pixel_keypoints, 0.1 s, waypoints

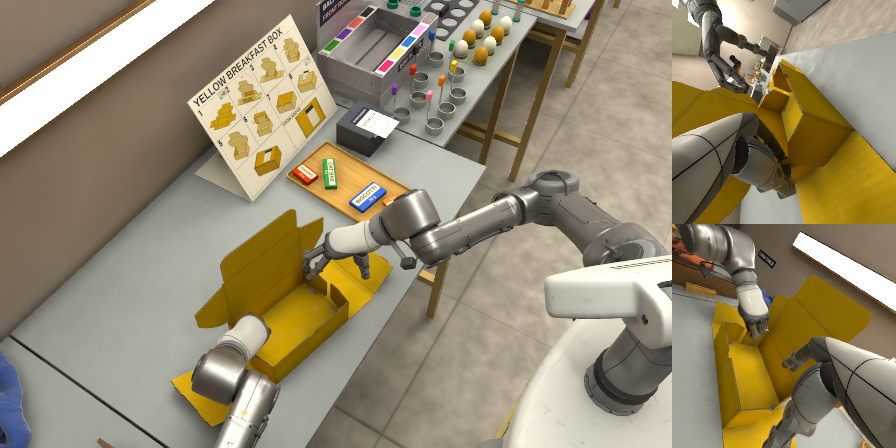R 2 105 1242, -18 61 77, -98 -10 -14, 103, tips 9 -10 133, 25 108 136, 7 111 135, -11 44 71. L -192 245 1235, -35 25 90, -61 67 -42, 0, tips 19 -43 121, 20 -57 123, 7 -49 67, -11 -47 60. Base. Camera 1969, 0 -62 -78

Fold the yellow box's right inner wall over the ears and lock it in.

R514520503530575502475567503t501506501i501502499m500494500r500500500 L420670504404684504410673504t503481492i503520488m500500500r500500500 B500500500
